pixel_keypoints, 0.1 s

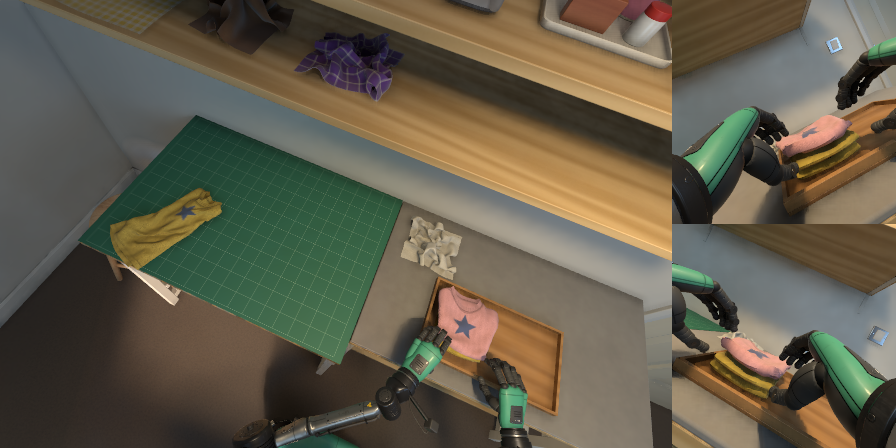R 405 399 892, -14 -35 92, 24 -92 -31, 45, tips 15 16 124, 21 76 125, 4 76 125, -13 77 121, -28 79 109. L 285 336 910, 53 -7 84, -43 83 34, 45, tips 15 -17 124, 21 -76 126, 4 -76 125, -12 -77 122, -28 -79 109. Base. Camera 1007, 12 -48 -87

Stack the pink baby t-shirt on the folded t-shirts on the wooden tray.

R682774476647739481657704487t500500500i500500500m500500500r500499500l500500500 L592705476595692480606668489t500499500i500500500m500500500r500500500l500500500
